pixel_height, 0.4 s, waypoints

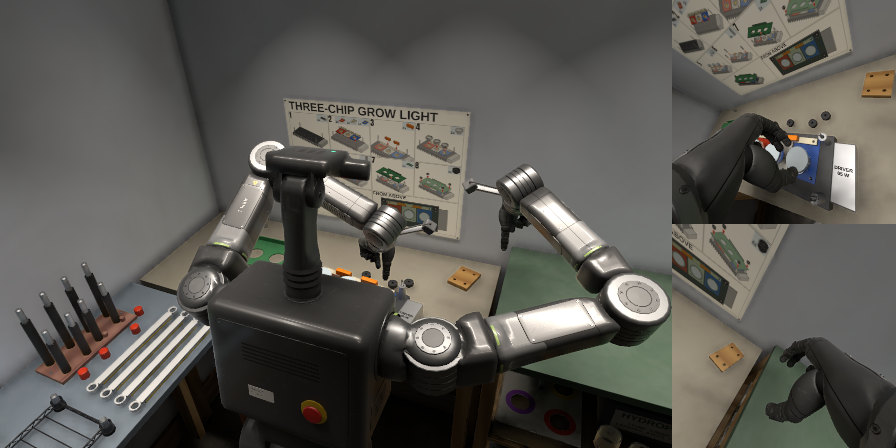R 370 664 929, 0 100 0, 42 0 91, 66, tips 15 6 124, 24 87 126, 6 87 126, -10 40 66, -21 39 60. L 66 724 902, 0 100 0, 11 0 -99, 32, tips 15 -23 125, 24 -70 126, 6 -70 125, -10 -40 66, -21 -39 59. Base. Camera 896, -4 54 84, 100 7 0

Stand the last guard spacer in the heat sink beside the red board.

R505235233500500500501t500500500i500500500m500500500r500500500l500500500 L343248150501485494501t500501500i500499500m500499500r500500500l500500500 B500500500
